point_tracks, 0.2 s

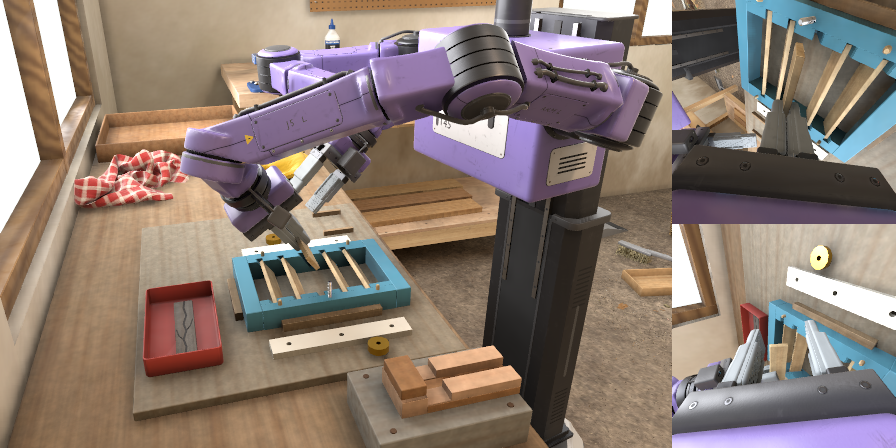R -54 -48 995, -65 76 2, 55 46 70, 49. L -59 21 893, 46 52 72, -78 62 5, 6. Base. Camera 1309, -1 -91 -42
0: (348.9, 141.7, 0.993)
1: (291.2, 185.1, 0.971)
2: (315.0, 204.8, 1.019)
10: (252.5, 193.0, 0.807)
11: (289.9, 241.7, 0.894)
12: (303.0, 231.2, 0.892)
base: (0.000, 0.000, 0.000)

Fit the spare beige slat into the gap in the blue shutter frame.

0: (328.1, 135.0, 1.008)
1: (290.3, 194.7, 0.985)
2: (308.4, 201.0, 1.047)
10: (254.3, 214.5, 0.817)
11: (291.4, 258.5, 0.906)
12: (301.4, 250.5, 0.905)
